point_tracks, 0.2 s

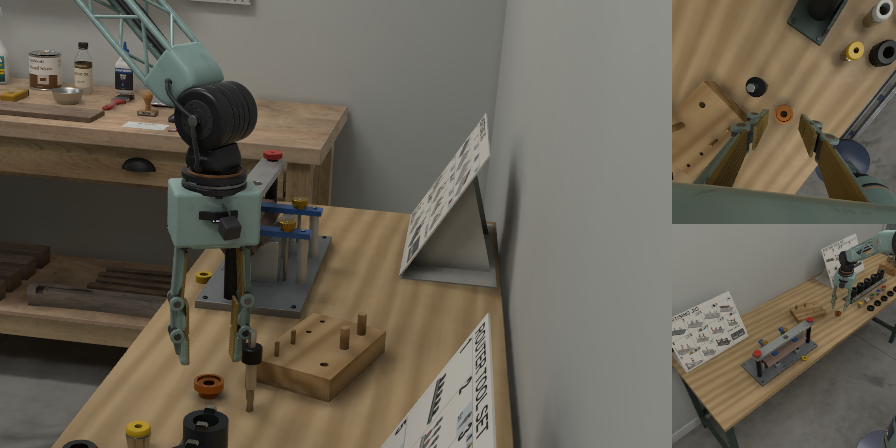R -183 174 1472, -7 95 31, -96 3 -28, 62. Camera 1558, 6 -95 -30
0: (211.0, 265.5, 1.434)
1: (236.6, 341.1, 1.483)
2: (180.5, 344.4, 1.461)

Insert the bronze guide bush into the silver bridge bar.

0: (210.6, 270.9, 1.439)
1: (236.4, 346.7, 1.486)
2: (180.4, 350.0, 1.464)
